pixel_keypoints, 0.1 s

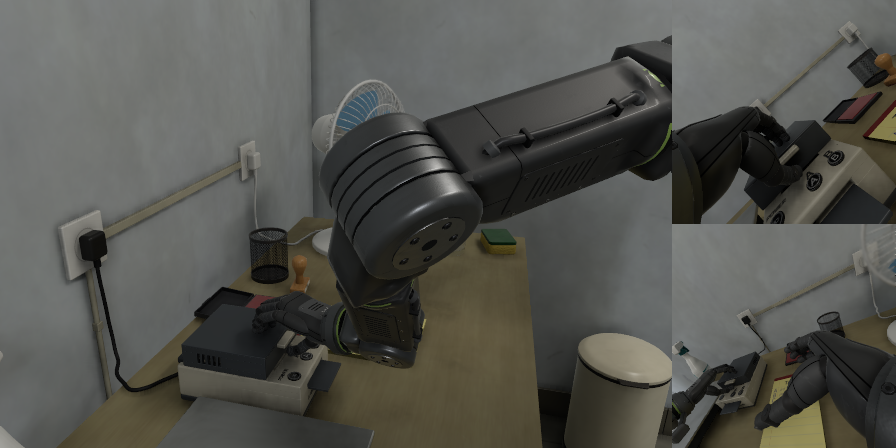R 127 2 955, -48 62 -62, -86 -17 49, 81, tips 13 -10 103, 18 89 104, 4 89 105, -11 90 102, -23 88 86. L -77 160 791, -51 61 61, 63 74 -21, 37, tips 13 -15 104, 18 -63 106, 3 -66 107, -11 -65 102, -24 -66 92. Camera 508, 0 -94 -34

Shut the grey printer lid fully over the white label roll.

R597441500t500500500i500501500m500500500r500500500l500500500 L501587486470679487447636487t500504500i500499500m501507499r500496500l501496500
